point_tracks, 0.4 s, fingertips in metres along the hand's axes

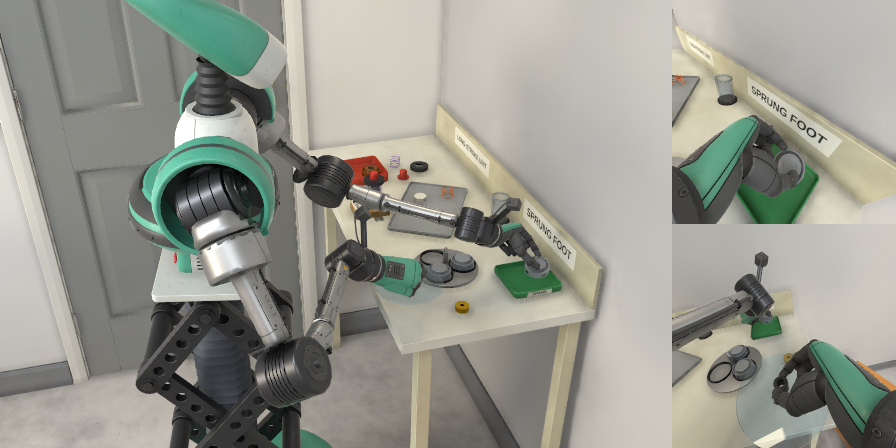R 158 114 1608, 19 27 94, 97 9 -22, 8, tips 15 31 124, 15 63 125, 7 45 63, -10 43 56, -22 42 51. L 461 79 1712, 69 70 17, -28 48 -83, 20, tips 15 -22 124, 16 -70 125, 6 -44 67, -10 -40 59, -21 -40 53. Base. Camera 1020, -3 -86 -51
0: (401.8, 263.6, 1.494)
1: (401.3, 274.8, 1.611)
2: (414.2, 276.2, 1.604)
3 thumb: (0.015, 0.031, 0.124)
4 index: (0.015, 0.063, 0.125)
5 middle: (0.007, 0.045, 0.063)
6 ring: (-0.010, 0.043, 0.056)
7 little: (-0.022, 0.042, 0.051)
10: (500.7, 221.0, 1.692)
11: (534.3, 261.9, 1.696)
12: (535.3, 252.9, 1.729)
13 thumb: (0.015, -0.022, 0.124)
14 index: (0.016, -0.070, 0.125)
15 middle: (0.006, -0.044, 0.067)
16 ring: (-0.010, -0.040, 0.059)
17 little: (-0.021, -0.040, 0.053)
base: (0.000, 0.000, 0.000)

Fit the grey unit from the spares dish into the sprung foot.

0: (401.6, 263.4, 1.494)
1: (403.1, 274.9, 1.610)
2: (412.2, 275.8, 1.605)
3 thumb: (0.018, 0.047, 0.119)
4 index: (0.017, 0.046, 0.120)
10: (478.7, 183.8, 1.720)
11: (511.8, 224.1, 1.723)
12: (513.4, 216.6, 1.754)
13 thumb: (0.016, -0.024, 0.124)
14 index: (0.015, -0.069, 0.125)
15 middle: (0.006, -0.044, 0.066)
16 ring: (-0.010, -0.042, 0.058)
17 little: (-0.021, -0.041, 0.052)
